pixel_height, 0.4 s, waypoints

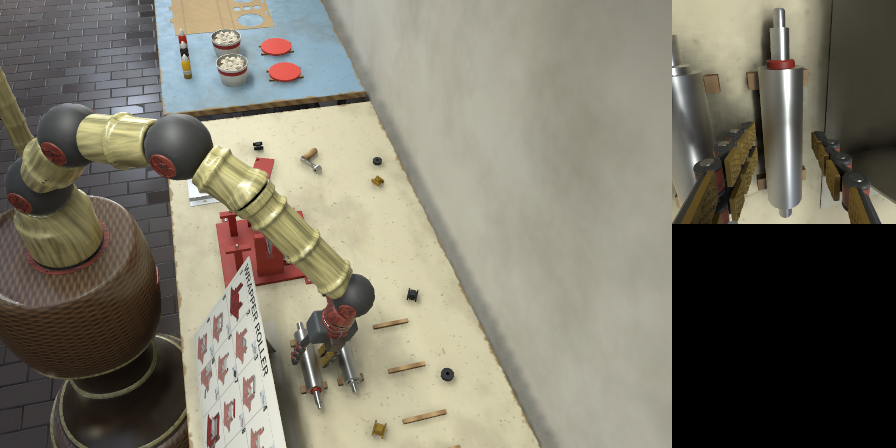R -12 1137 622, -29 96 5, -93 -26 -25, 56. Base. Camera 1176, 3 74 67, 100 -4 0

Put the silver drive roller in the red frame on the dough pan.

R310356035500500499500 B500500500
